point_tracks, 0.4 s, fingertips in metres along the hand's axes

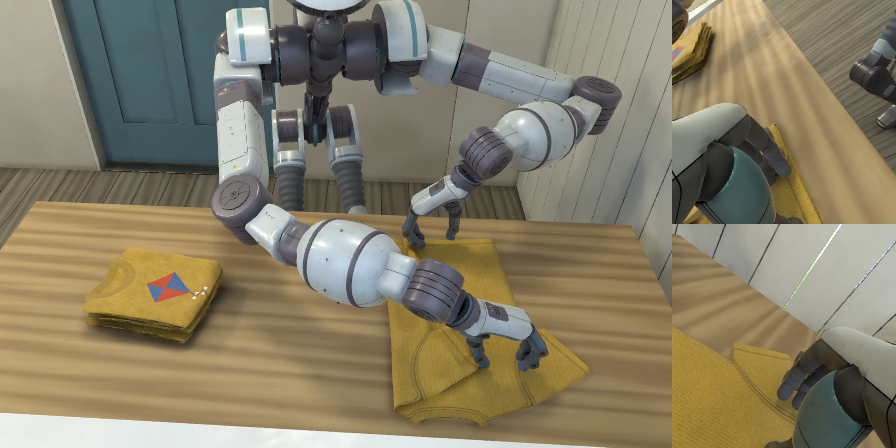R 310 249 1128, 17 77 62, 98 -13 -11, 48, tips 22 24 153, 30 92 154, 6 92 154. L 229 26 1404, 17 76 63, 98 -14 -11, 47, tips 21 -24 153, 30 -91 155, 6 -92 154. Base. Camera 944, 0 -77 -63
0: (502.0, 314.0, 1.053)
1: (483.7, 359.6, 1.131)
2: (520.9, 355.6, 1.124)
3 thumb: (0.022, 0.024, 0.153)
4 index: (0.030, 0.092, 0.154)
5 middle: (0.006, 0.092, 0.154)
10: (430.1, 193.1, 1.329)
11: (448.7, 232.2, 1.401)
12: (419.6, 236.2, 1.408)
13 thumb: (0.021, -0.024, 0.153)
14 index: (0.030, -0.091, 0.155)
15 middle: (0.006, -0.092, 0.154)
base: (0.000, 0.000, 0.000)

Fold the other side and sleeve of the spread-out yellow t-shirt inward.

0: (506.1, 314.3, 1.053)
1: (487.7, 360.0, 1.131)
2: (524.7, 356.0, 1.123)
3 thumb: (0.021, 0.024, 0.153)
5 middle: (0.006, 0.091, 0.154)
10: (432.9, 193.2, 1.329)
11: (451.4, 232.3, 1.401)
12: (422.3, 236.3, 1.408)
